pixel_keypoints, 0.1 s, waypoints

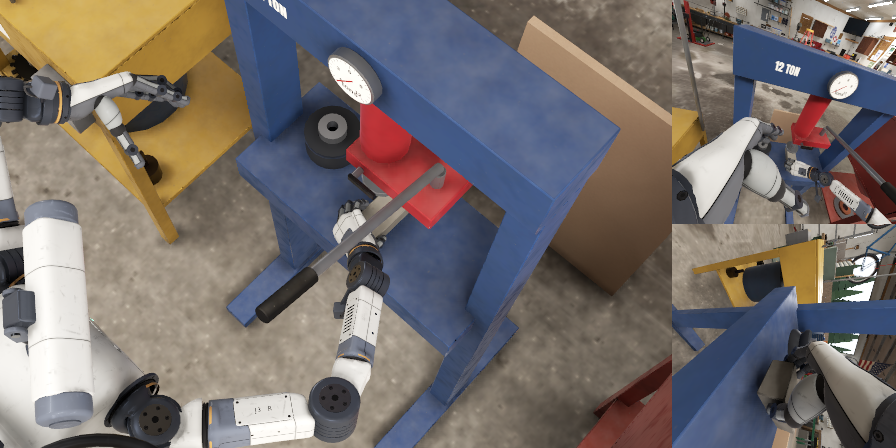R 66 9 1732, 48 -20 85, -74 -62 26, 54, tips 16 14 125, 21 83 125, 4 83 126, -12 82 122, -28 77 109. L -259 -139 1274, 70 59 41, -48 81 -35, 96, tips 15 12 123, 21 -106 124, 4 -106 125, -13 -107 122, -28 -104 102. Camera 2535, -2 -37 -93

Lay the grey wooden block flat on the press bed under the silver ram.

R495515515534509515513482513t500538489i499475496m500485496r501495500l500500500 L258278499
